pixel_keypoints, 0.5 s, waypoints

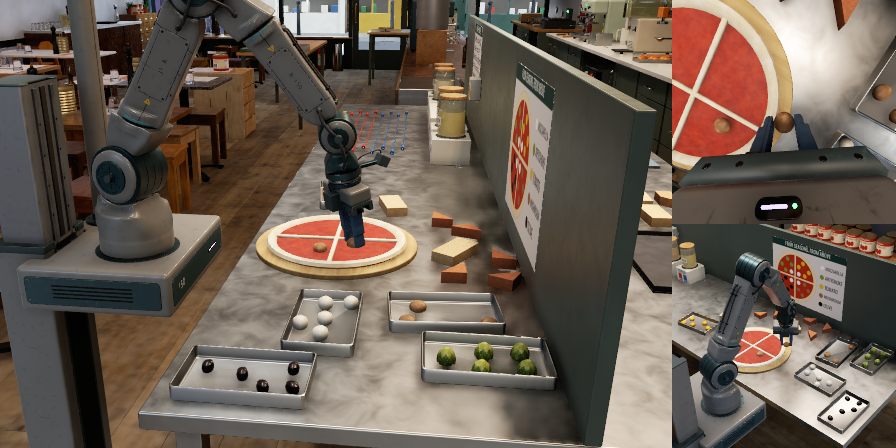R 37 28 1339, 16 90 41, 49 29 -82, 29. Base. Camera 564, 0 -94 -34

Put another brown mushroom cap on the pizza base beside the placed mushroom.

R463437550466510546479518555 B500500500
